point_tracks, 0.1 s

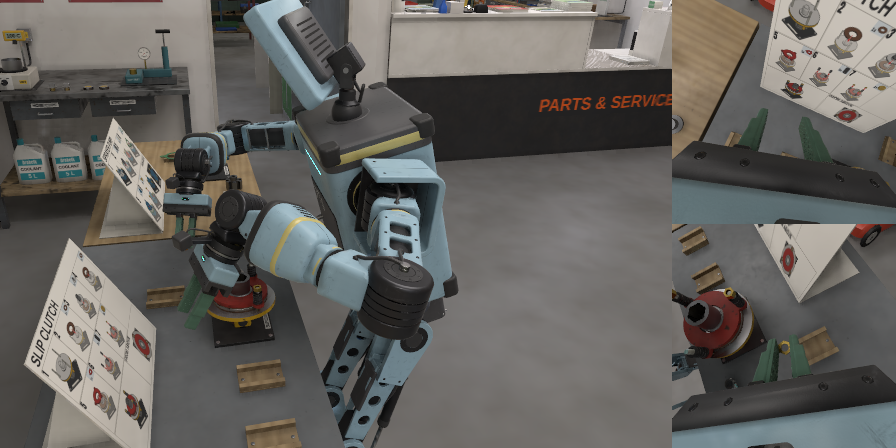R -376 47 1442, -4 98 -17, -100 -4 1, 16. L -260 158 1027, -48 86 17, -43 -41 80, 45. Base. Camera 855, 2 -90 -44
0: (187.6, 194.8, 1.463)
1: (190.6, 242.3, 1.442)
2: (176.0, 241.7, 1.442)
10: (218.3, 255.0, 1.007)
11: (183.7, 303.1, 1.054)
12: (192.1, 322.6, 1.001)
base: (0.000, 0.000, 0.000)

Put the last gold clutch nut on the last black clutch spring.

0: (195.6, 192.8, 1.475)
1: (198.7, 239.8, 1.454)
2: (185.8, 239.5, 1.454)
10: (218.1, 255.1, 1.007)
11: (183.6, 303.3, 1.053)
12: (192.0, 322.8, 1.001)
